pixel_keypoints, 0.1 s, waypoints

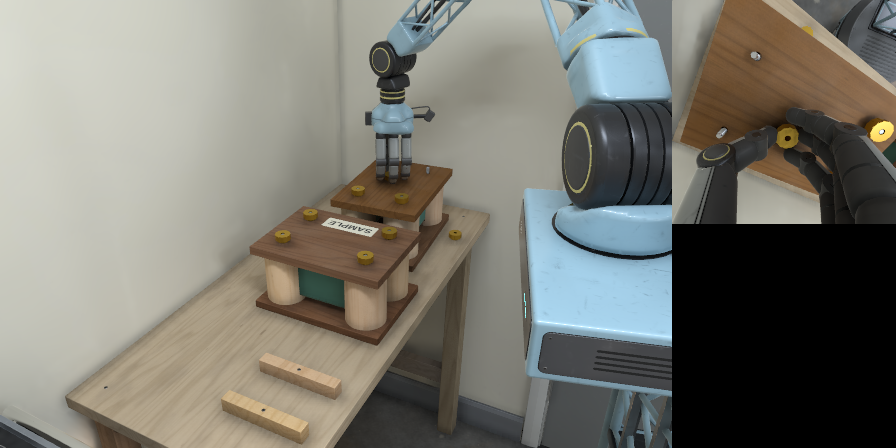R 139 -132 1488, 3 90 44, 1 44 -90, 24, tips 0 -20 174, 30 11 175, 0 27 179, -30 11 175. Base. Camera 754, -3 -88 -47

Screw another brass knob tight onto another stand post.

R554351500553418496555424505t500504499i500502501m500486496r500502501 B501500500
